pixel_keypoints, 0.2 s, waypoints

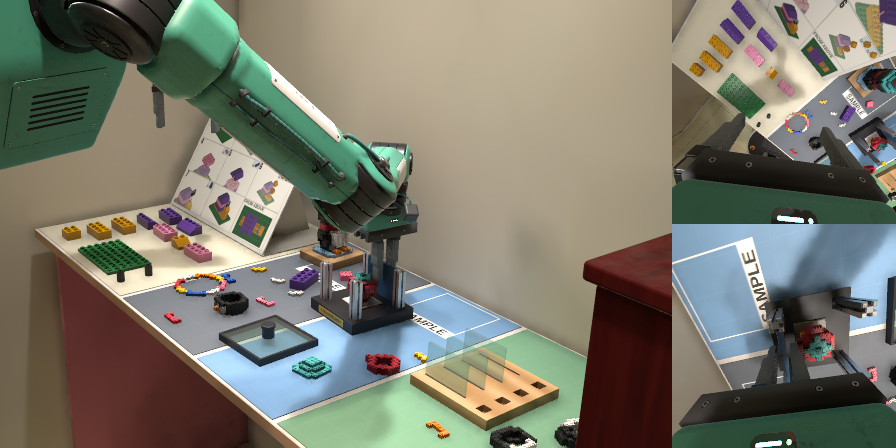R 89 87 1647, -2 94 33, -84 17 -52, 18. L -298 -201 1787, -2 94 34, 95 12 -28, 110. Base. Camera 709, 2 -94 -34

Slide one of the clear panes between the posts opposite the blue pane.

R550463496556552496539558496 L349260500381354500323345500 B500500500
